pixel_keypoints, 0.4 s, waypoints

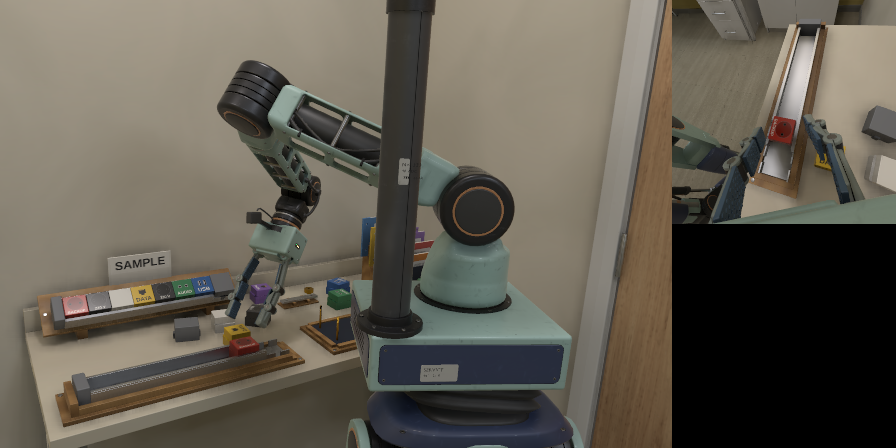R -170 171 1074, -35 88 -33, -86 -16 49, 62. Base. Camera 1349, 4 -97 -23

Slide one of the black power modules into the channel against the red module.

R419535525435622543393619502 B500500500
